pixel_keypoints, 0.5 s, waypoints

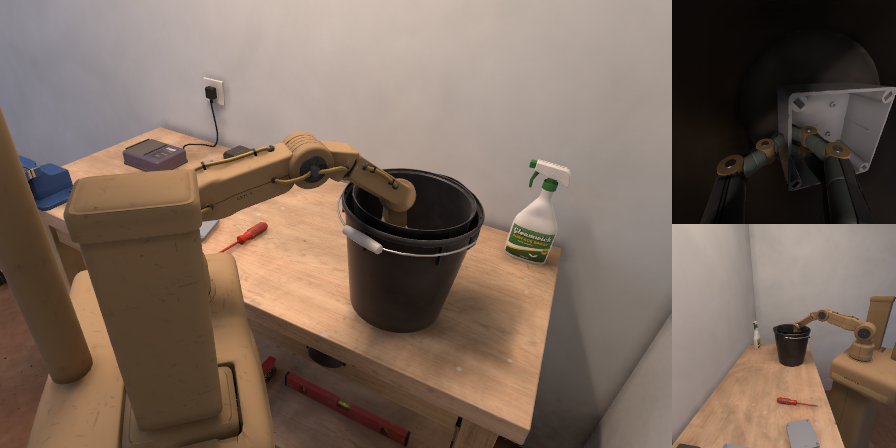R 109 132 971, -3 82 57, 90 -23 37, 0, tips 0 -5 119, 10 7 121, -10 6 121. Camera 703, 6 -83 -55

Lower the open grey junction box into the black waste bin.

R552536512544602512552598512t500520487i500483491m500482490
